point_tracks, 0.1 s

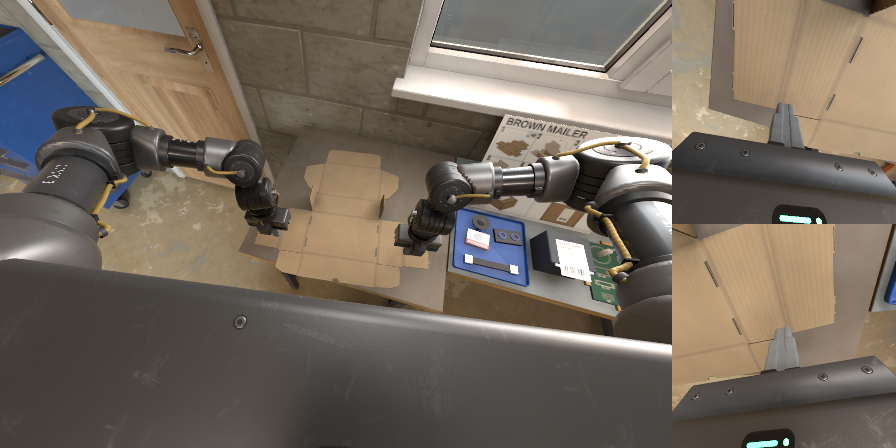R 213 80 704, -1 46 89, 99 14 -7, 0. L -184 26 732, 1 46 89, 99 13 -8, 0. Base. Camera 725, 0 -47 -89
0: (419.3, 232.9, 0.597)
1: (402.9, 249.3, 0.705)
2: (409.6, 250.2, 0.703)
10: (265.1, 212.0, 0.625)
11: (278.7, 231.7, 0.731)
12: (272.5, 230.8, 0.733)
base: (0.000, 0.000, 0.000)

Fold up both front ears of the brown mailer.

0: (418.7, 249.5, 0.590)
1: (404.0, 263.8, 0.698)
2: (410.9, 264.8, 0.696)
10: (260.8, 227.3, 0.619)
11: (273.9, 245.0, 0.725)
12: (267.4, 244.0, 0.726)
